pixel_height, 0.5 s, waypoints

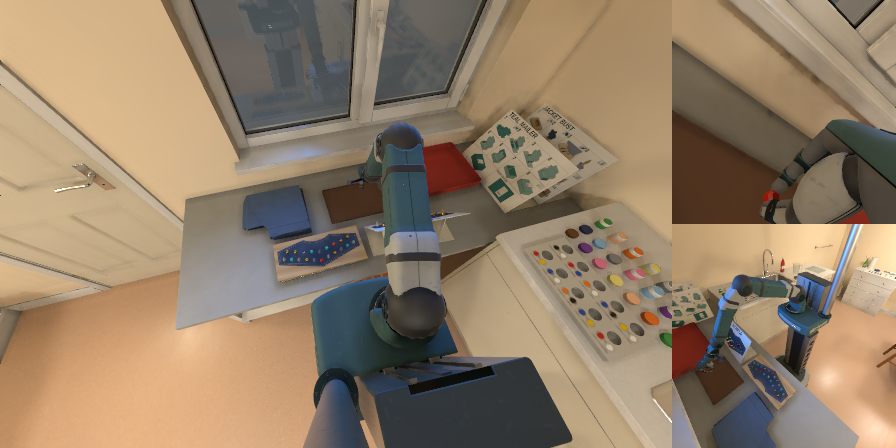R 124 852 721, 0 100 1, -2 -1 100, 2, tips 15 34 125, 16 58 126, 7 44 68. Base. Camera 933, 0 86 51, 100 0 0

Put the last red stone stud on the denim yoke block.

R335211082499471500498t500506498i501494498m500500500
